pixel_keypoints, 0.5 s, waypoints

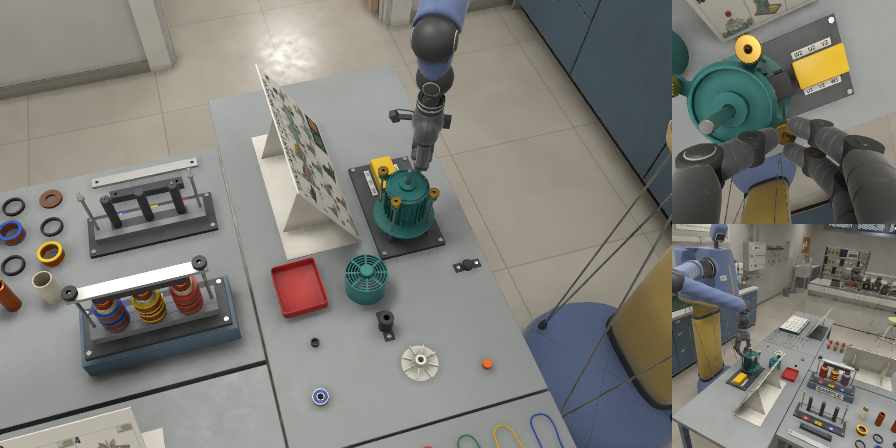R 203 -154 1500, 1 54 84, 16 -83 53, 5, tips 0 -16 175, 15 12 177, -15 10 178. Base. Camera 1357, 0 -56 -83

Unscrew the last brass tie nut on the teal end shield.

R590351501587405503581399499t500502499i500497499m500498499 B500500500
